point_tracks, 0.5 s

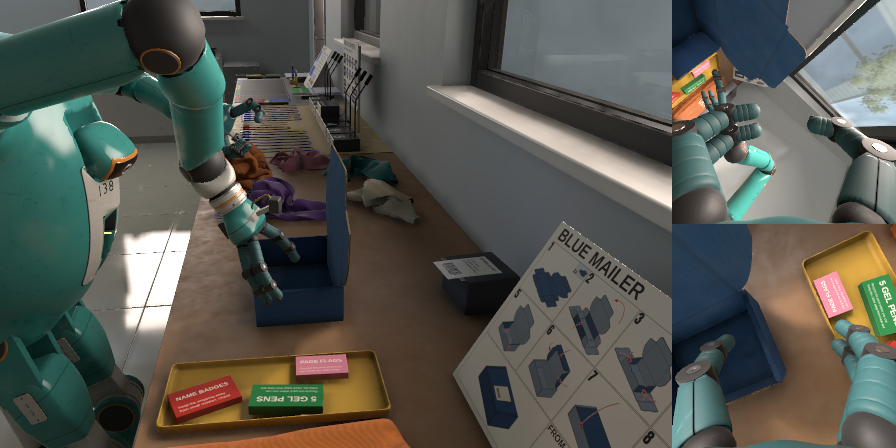R -95 87 970, 53 80 29, -23 46 -86, 111, tips 0 -65 146, 12 64 147, -12 63 147. L -177 -197 1194, 77 31 -55, 44 -89 13, 46, tips 0 32 130, 12 -31 131, -12 -31 131. Base. Camera 576, 0 -93 -38
0: (241.5, 217.7, 0.935)
1: (292.0, 253.5, 1.026)
2: (268.6, 293.8, 0.913)
3: (0.000, -0.065, 0.146)
4: (0.012, 0.064, 0.147)
5: (-0.012, 0.063, 0.147)
10: (216.7, 120.6, 1.260)
11: (260.2, 118.6, 1.198)
12: (246.1, 145.1, 1.190)
13: (0.000, 0.032, 0.130)
14: (0.012, -0.031, 0.131)
15: (-0.012, -0.031, 0.131)
base: (0.000, 0.000, 0.000)

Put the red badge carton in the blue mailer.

0: (247.1, 221.9, 0.886)
1: (286.6, 279.0, 0.950)
2: (233.0, 300.1, 0.899)
3: (0.000, -0.052, 0.145)
4: (0.012, 0.045, 0.147)
5: (-0.012, 0.047, 0.146)
10: (216.8, 120.6, 1.260)
11: (260.3, 118.8, 1.198)
12: (246.2, 145.1, 1.190)
13: (0.000, 0.032, 0.129)
